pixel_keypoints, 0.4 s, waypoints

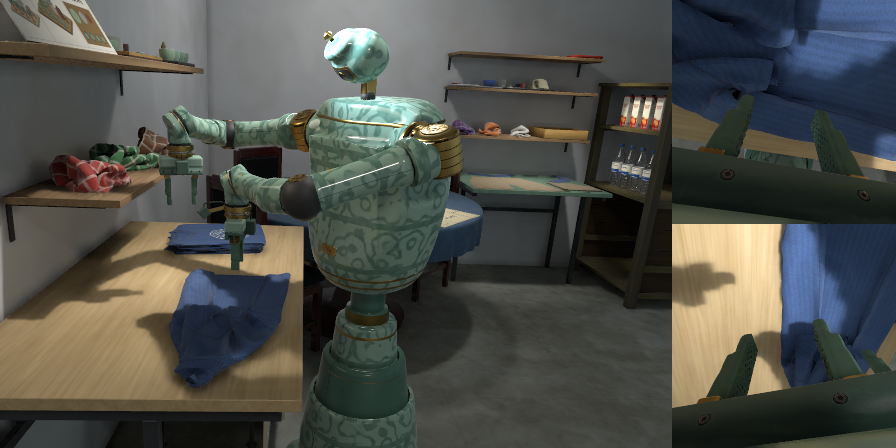R -426 -66 1410, -5 97 25, 93 -5 37, 55. L -257 97 1333, -5 96 26, -3 -26 96, 56. Base. Camera 1397, 5 -96 -26

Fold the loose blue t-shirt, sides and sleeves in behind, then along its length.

R345398500 L400493499407552498393565500 B500500500
